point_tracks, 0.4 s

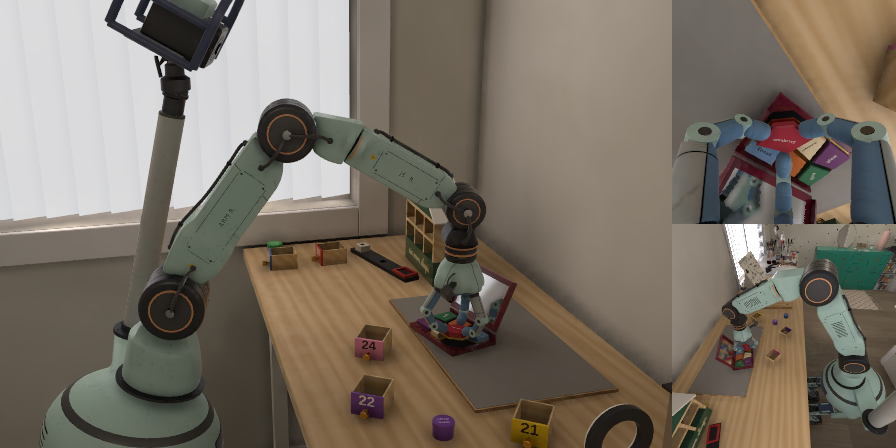R 233 205 1487, 1 95 32, -60 -25 76, 36, tips 0 -25 132, 24 13 133, -23 13 133. Base. Camera 1467, -1 -95 -31
0: (458.7, 271.6, 1.449)
1: (466.6, 334.7, 1.466)
2: (445.5, 324.4, 1.508)
3: (0.000, -0.025, 0.132)
4: (0.024, 0.013, 0.133)
5: (-0.023, 0.013, 0.133)
base: (0.000, 0.000, 0.000)

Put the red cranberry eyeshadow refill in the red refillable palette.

0: (456.0, 279.1, 1.444)
1: (463.3, 339.3, 1.473)
2: (447.9, 331.2, 1.504)
3: (0.000, -0.021, 0.131)
4: (0.015, 0.009, 0.129)
5: (-0.015, 0.009, 0.129)
